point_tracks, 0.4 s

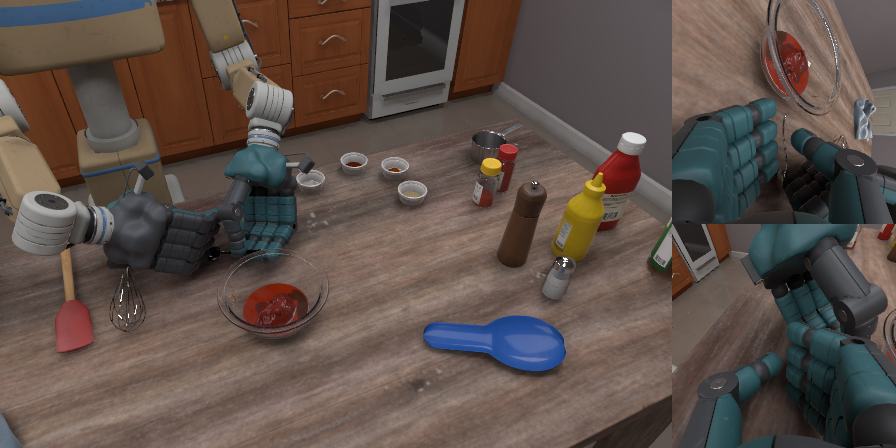R -250 12 924, 64 5 77, 65 50 -57, 5, tips 0 -17 180, 43 14 183, 14 14 183, -14 14 183, -43 14 183. L -158 36 901, -12 98 -15, -47 -19 -86, 16, tips 0 23 180, 43 -19 183, 14 -19 183, -14 -19 183, -43 -19 183. Camera 677, 0 -75 -66
0: (139.0, 226.5, 0.832)
1: (196.8, 225.9, 0.931)
2: (203.4, 232.7, 0.917)
3: (0.000, -0.017, 0.180)
4: (0.043, 0.014, 0.183)
5: (0.014, 0.014, 0.183)
6: (-0.014, 0.014, 0.183)
7: (-0.043, 0.014, 0.183)
10: (256.9, 178.3, 0.918)
11: (240.8, 241.2, 0.885)
12: (253.3, 244.3, 0.916)
13: (0.000, 0.023, 0.180)
14: (0.043, -0.019, 0.183)
15: (0.014, -0.019, 0.183)
16: (-0.014, -0.019, 0.183)
17: (-0.043, -0.019, 0.183)

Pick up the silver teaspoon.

0: (139.4, 227.5, 0.833)
1: (196.9, 226.6, 0.933)
2: (203.7, 233.6, 0.918)
7: (-0.043, 0.016, 0.184)
10: (256.3, 180.1, 0.917)
11: (240.7, 243.2, 0.885)
12: (252.3, 246.0, 0.914)
13: (0.000, 0.021, 0.180)
14: (0.043, -0.017, 0.183)
15: (0.014, -0.017, 0.183)
16: (-0.014, -0.017, 0.183)
17: (-0.043, -0.017, 0.183)
